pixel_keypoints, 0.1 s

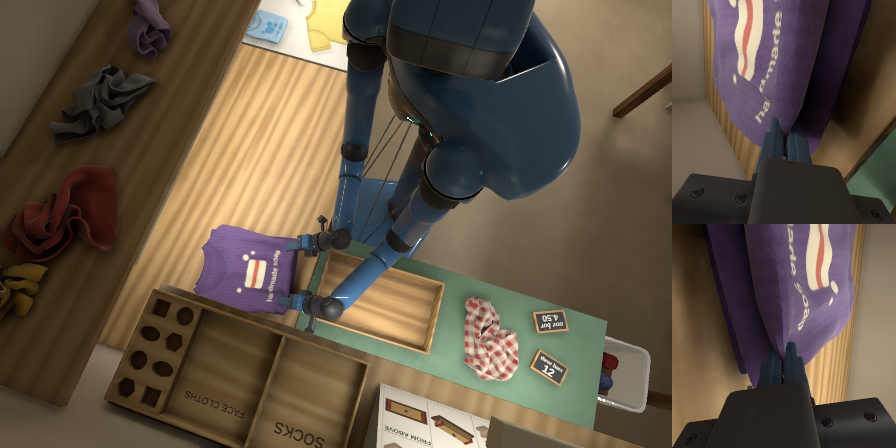R -162 85 1356, -79 16 59, -61 -21 -76, 6. L -184 271 1304, -77 4 64, 62 32 72, 8. Base. Camera 1398, 0 -27 -96

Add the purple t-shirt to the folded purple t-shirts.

R480527500459535506450531495 L471619499452616504442612494 B500500500
